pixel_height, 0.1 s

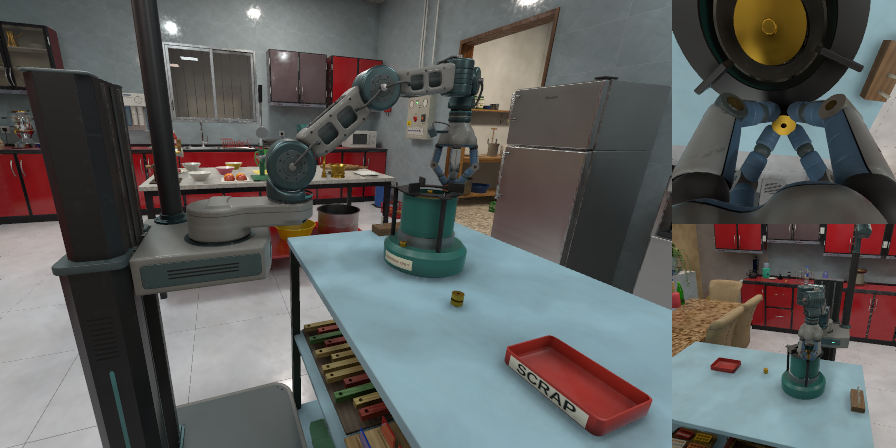R 338 138 913, 0 100 0, 30 0 95, 19, tips 0 -19 156, 19 0 157, 0 19 157, -19 0 156. Base. Camera 374, 1 29 96, 100 -2 0

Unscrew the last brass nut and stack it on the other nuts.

R451179235500443500485t500515492i476500487m500477487r522500488 B500500500
